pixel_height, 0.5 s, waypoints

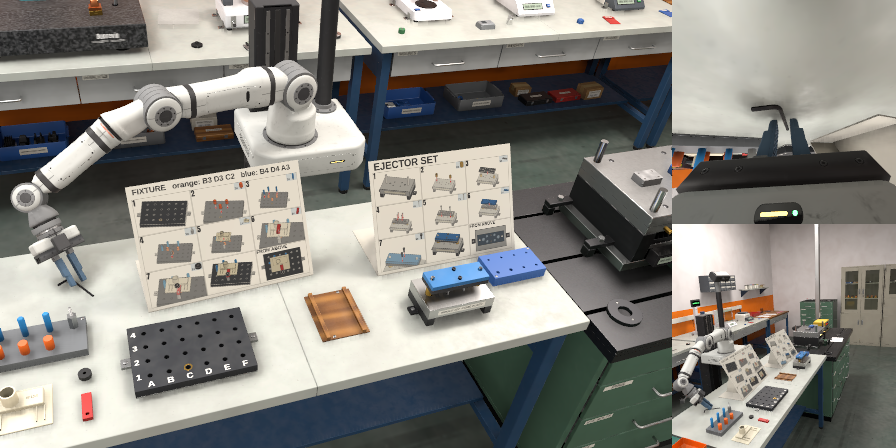R -544 1129 1123, 50 74 -44, 66 0 75, 17. Base. Camera 1150, 5 63 78, 100 -8 0

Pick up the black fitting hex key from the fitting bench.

R076280014
